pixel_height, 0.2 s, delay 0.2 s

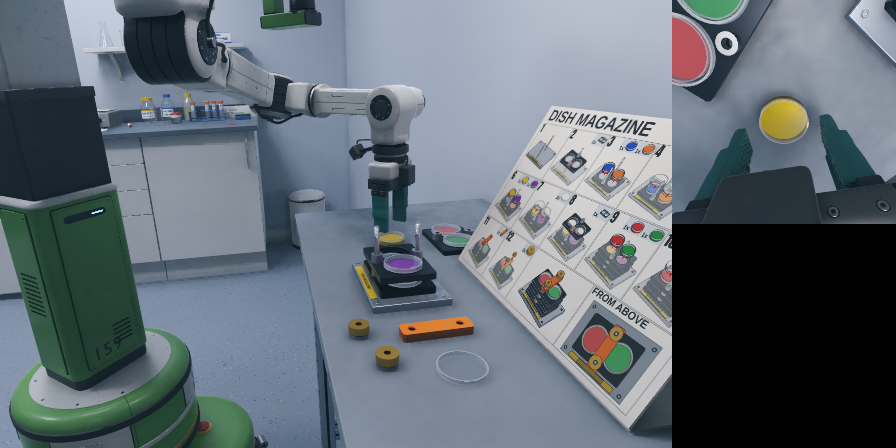R 98 288 878, 0 100 0, -56 0 -83, 68. Base. Camera 333, -1 31 95, 100 4 0

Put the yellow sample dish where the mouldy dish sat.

R390230022500500500481 B500500500
